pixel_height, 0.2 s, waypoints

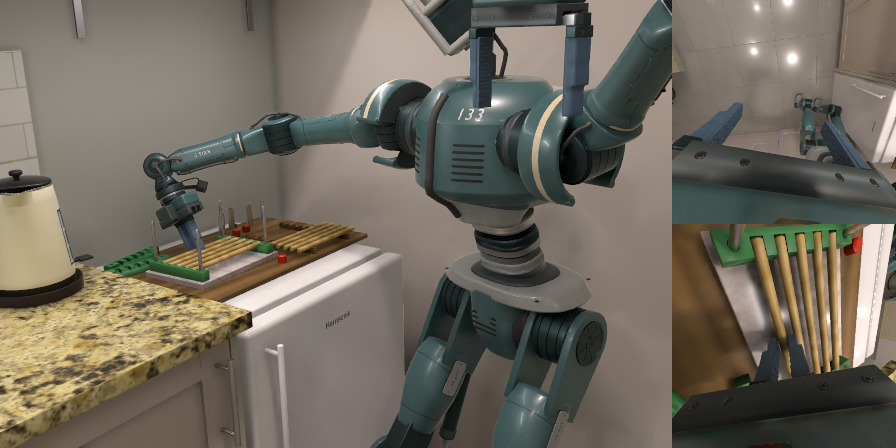R -344 485 1577, 39 88 -26, 73 -47 -49, 15. L 192 81 741, 0 100 0, -56 0 83, 110. Base. Camera 535, -1 27 96, 100 4 0

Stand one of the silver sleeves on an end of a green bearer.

R193228095500500501500 L524098454 B500500501
